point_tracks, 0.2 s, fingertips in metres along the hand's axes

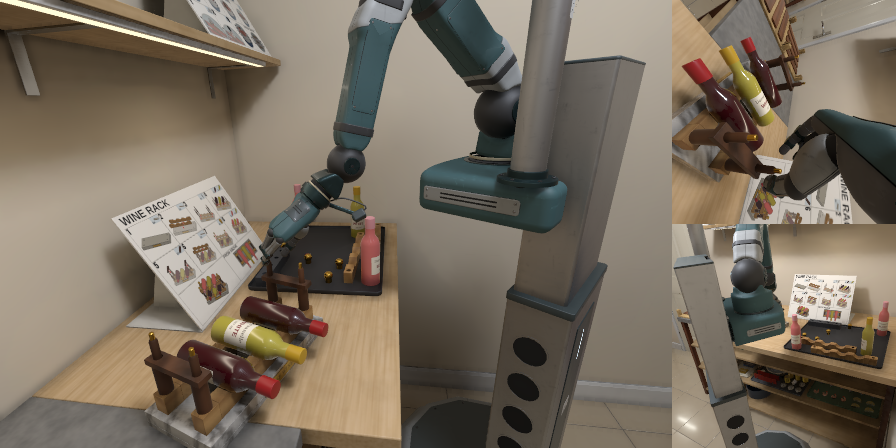R -123 66 690, -40 69 60, -62 28 -74, 22, tips 15 21 124, 15 72 125, 6 43 74. Base. Camera 462, -4 -94 -34
0: (294.4, 214.0, 0.618)
1: (282.4, 251.7, 0.705)
2: (267.3, 258.7, 0.675)
3 thumb: (0.015, 0.021, 0.124)
4 index: (0.015, 0.072, 0.125)
5 middle: (0.006, 0.043, 0.074)
base: (0.000, 0.000, 0.000)

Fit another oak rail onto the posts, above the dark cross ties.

0: (292.6, 199.8, 0.610)
1: (281.1, 239.6, 0.698)
2: (265.6, 246.1, 0.668)
3 thumb: (0.014, 0.021, 0.124)
5 middle: (0.006, 0.044, 0.074)
